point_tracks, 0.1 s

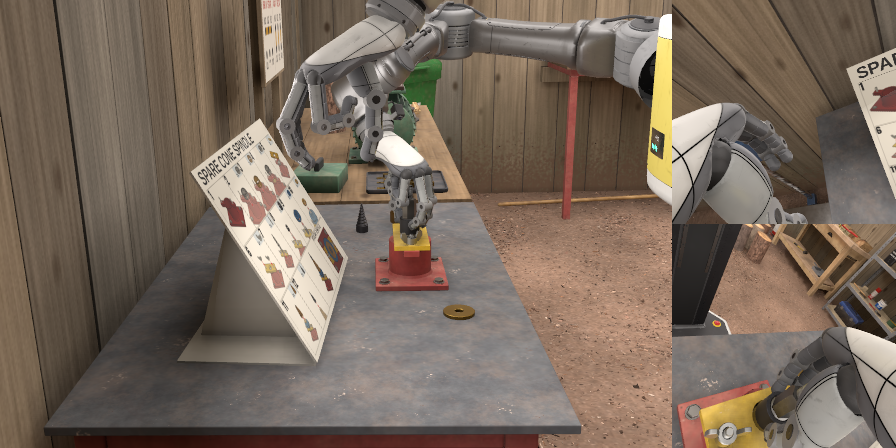R 123 -11 1302, 3 96 29, 61 21 -77, 27, tips 15 29 134, 26 73 135, 6 71 135, -11 47 60. L 1 -80 850, 4 96 29, 95 -12 28, 54, tips 13 -16 134, 25 -86 136, 7 -86 135, -11 -44 72. Base. Camera 474, -3 -96 -29
0: (407.6, 146.4, 1.267)
1: (398.5, 213.6, 1.320)
2: (417.6, 219.2, 1.284)
3: (0.015, 0.029, 0.134)
4: (0.026, 0.073, 0.135)
5: (0.006, 0.071, 0.135)
6: (-0.011, 0.047, 0.060)
10: (331.7, 39.0, 0.815)
11: (367.2, 147.3, 0.860)
12: (303.5, 153.6, 0.839)
13: (0.013, -0.016, 0.134)
14: (0.025, -0.086, 0.136)
15: (0.007, -0.086, 0.135)
16: (-0.011, -0.044, 0.072)
base: (0.000, 0.000, 0.000)

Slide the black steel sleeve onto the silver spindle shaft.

0: (407.7, 146.6, 1.268)
1: (398.0, 213.6, 1.321)
2: (418.2, 219.6, 1.283)
3: (0.015, 0.027, 0.133)
4: (0.026, 0.074, 0.135)
5: (0.006, 0.073, 0.135)
10: (331.8, 39.0, 0.815)
11: (367.2, 147.4, 0.860)
12: (303.7, 153.6, 0.839)
15: (0.007, -0.087, 0.135)
16: (-0.011, -0.043, 0.071)
